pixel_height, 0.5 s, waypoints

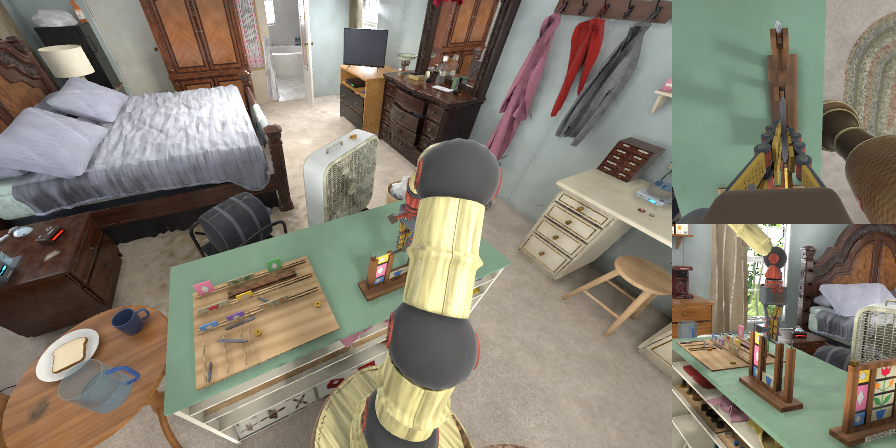R 257 724 638, 0 100 0, 40 0 -92, 8. Base. Camera 950, 0 69 72, 100 0 0

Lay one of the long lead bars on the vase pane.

R400258146500500500492 B500500500
